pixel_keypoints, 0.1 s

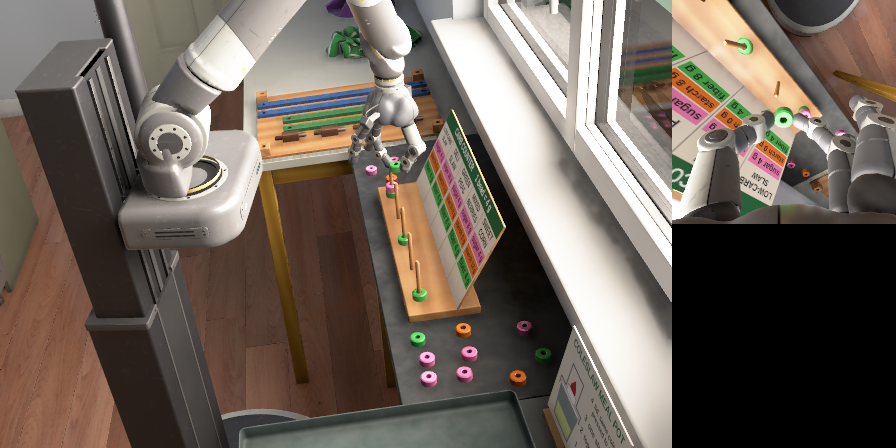R 129 -137 1817, 11 82 57, -77 -29 57, 23, tips 0 -25 175, 30 94 177, 0 21 178, -30 98 176. Camera 1083, -11 -82 -56

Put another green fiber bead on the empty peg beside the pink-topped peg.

R554340492563418494552412489t500505499i500500500m500493498r500500500
